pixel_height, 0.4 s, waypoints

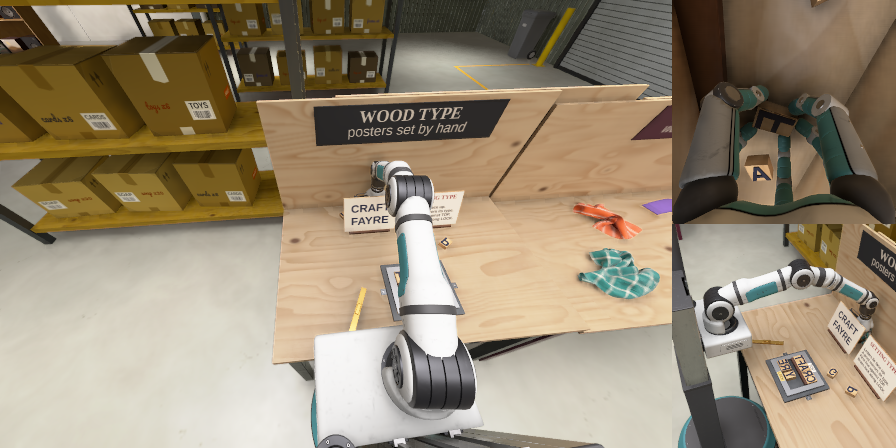R 185 816 762, 0 100 0, 60 0 80, 48, tips 0 -43 149, 22 -7 146, 13 18 147, -18 25 147, -43 -14 148. Base. Camera 835, 0 77 64, 100 0 0

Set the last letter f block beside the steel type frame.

R372211019500500500490t500509500i498501500m499499500r502497500l503501501 B500500500
